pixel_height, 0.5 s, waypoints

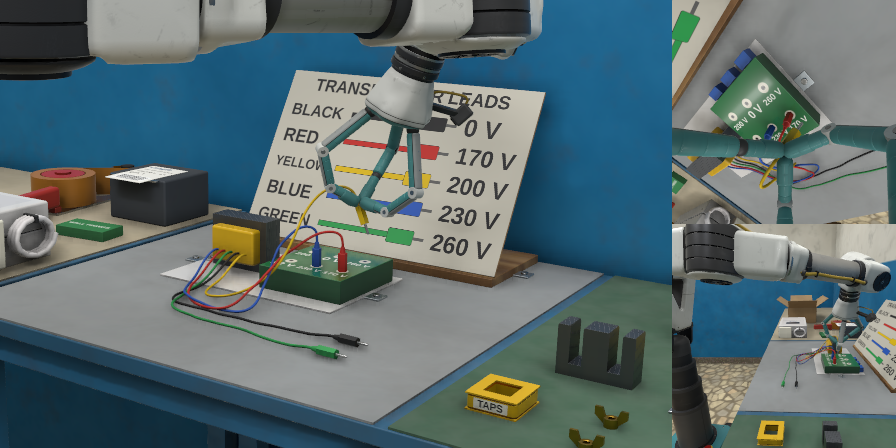R 30 329 1362, -32 93 16, -29 7 -96, 2, tips 0 -6 167, 5 3 166, -8 5 169. Camera 432, 0 24 97, 100 -2 0

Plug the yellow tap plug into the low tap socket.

R319221075532513535498t500502499i499499499m504497497
